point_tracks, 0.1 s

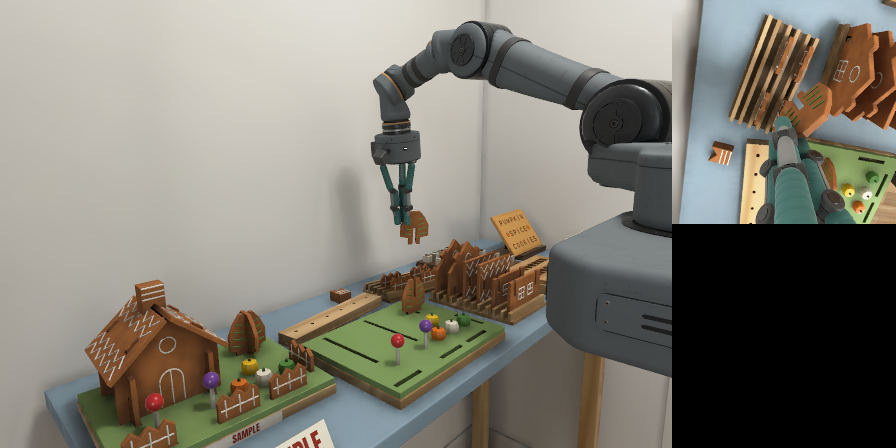R 156 -12 1056, 11 96 27, 98 -15 15, 9. Base. Camera 381, -4 -98 -19
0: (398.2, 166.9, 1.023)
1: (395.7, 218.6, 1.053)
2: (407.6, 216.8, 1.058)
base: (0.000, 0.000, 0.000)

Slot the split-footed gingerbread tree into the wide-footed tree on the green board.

0: (396.7, 158.9, 0.997)
1: (395.5, 212.2, 1.027)
2: (407.6, 210.7, 1.027)
